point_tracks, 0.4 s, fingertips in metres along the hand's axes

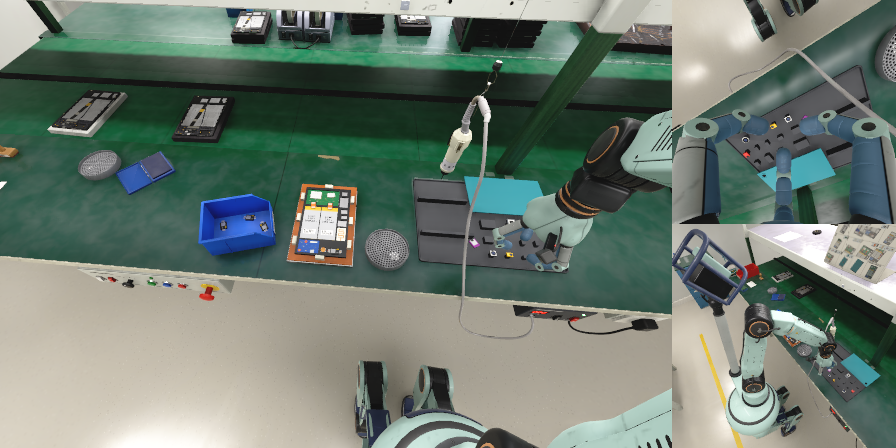R 368 49 554, -1 53 85, -42 -77 48, 38, tips 0 -27 132, 23 14 132, -23 13 132. Base. Head 5 58. Camera 636, 0 -53 -85
0: (560.0, 214.0, 0.452)
1: (529.1, 259.5, 0.540)
2: (507.8, 236.1, 0.568)
3 thumb: (0.000, -0.027, 0.132)
4 index: (0.023, 0.014, 0.132)
5 middle: (-0.023, 0.013, 0.132)
base: (0.000, 0.000, 0.000)
head: (0.086, 1.012)

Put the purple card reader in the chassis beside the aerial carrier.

0: (517.5, 207.1, 0.560)
1: (497.8, 245.7, 0.648)
2: (481.1, 226.5, 0.676)
3 thumb: (0.000, -0.026, 0.132)
4 index: (0.024, 0.014, 0.132)
5 middle: (-0.023, 0.014, 0.132)
